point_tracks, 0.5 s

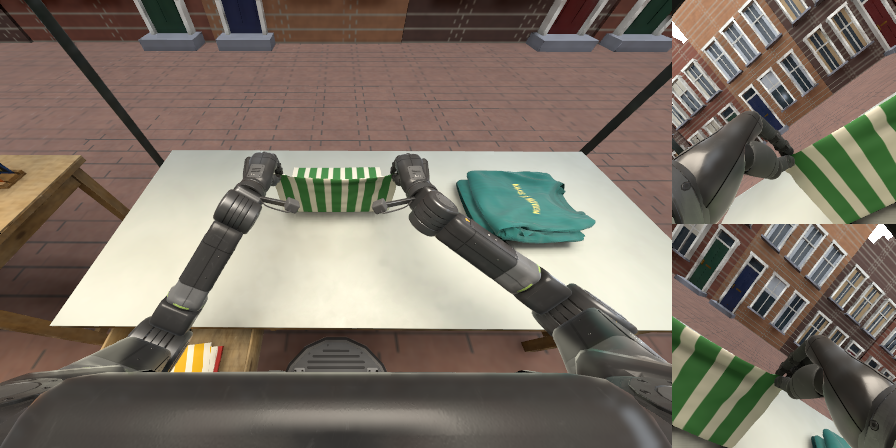R 166 -140 633, -4 -9 100, -4 -100 -9, 0, tips 15 42 125, 19 54 126, 2 48 126, -12 47 121, -28 50 109. L -162 -143 629, 5 -8 100, -6 99 9, 0, tips 15 -36 125, 20 -51 126, 9 -51 127, -13 -47 121, -27 -49 109. Base. Head 0 54. Camera 1446, 0 -58 -81
0: (409.5, 166.2, 0.513)
1: (393.9, 176.9, 0.634)
2: (393.7, 169.7, 0.632)
3: (0.015, 0.042, 0.125)
4: (0.019, 0.054, 0.126)
5: (0.002, 0.048, 0.126)
6: (-0.012, 0.047, 0.121)
7: (-0.028, 0.050, 0.109)
10: (260.9, 164.6, 0.509)
11: (277.0, 175.8, 0.630)
12: (277.3, 168.5, 0.628)
13: (0.015, -0.036, 0.125)
14: (0.020, -0.051, 0.126)
15: (0.009, -0.051, 0.127)
16: (-0.013, -0.047, 0.121)
17: (-0.027, -0.049, 0.109)
base: (0.000, 0.000, 0.000)
head: (0.001, 0.942)

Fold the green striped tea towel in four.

0: (406.6, 196.3, 0.534)
1: (392.0, 202.7, 0.654)
2: (391.8, 195.8, 0.653)
3: (0.019, 0.074, 0.108)
4: (0.020, 0.035, 0.118)
5: (0.005, 0.038, 0.120)
7: (-0.028, 0.049, 0.109)
10: (263.7, 194.8, 0.530)
11: (278.7, 201.6, 0.650)
12: (279.1, 194.7, 0.649)
13: (0.019, -0.071, 0.108)
14: (0.019, -0.031, 0.116)
15: (0.005, -0.039, 0.120)
head: (-0.001, 0.941)
